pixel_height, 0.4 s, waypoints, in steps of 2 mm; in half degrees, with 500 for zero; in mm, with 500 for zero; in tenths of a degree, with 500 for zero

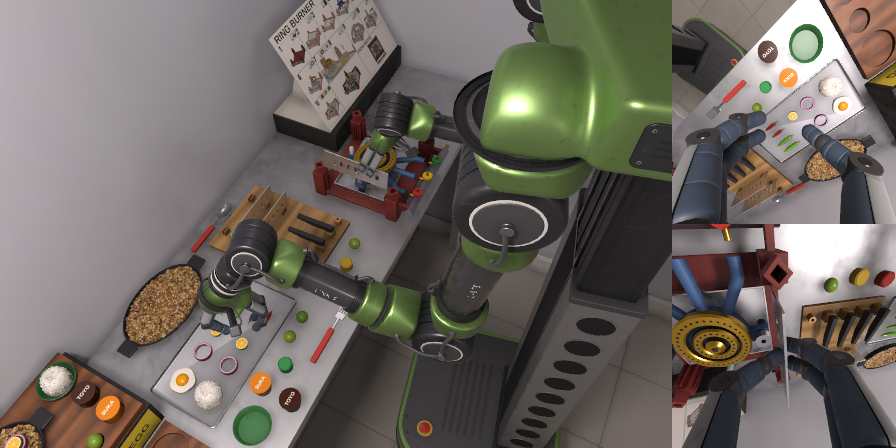R -11 1006 913, -39 92 -1, -42 -19 -89, 0, tips 0 -6 143, 12 6 146, -12 7 146. L -268 938 472, 0 100 0, -96 0 -26, 39, tips 0 28 145, 12 -28 146, -12 -27 147. Base. Camera 2011, -7 80 59, 100 9 0

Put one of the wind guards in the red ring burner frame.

R368168499500501500500t500531478i500472482m500470481 L239323537500500499500t500500500i500500500m500500500 B500500500
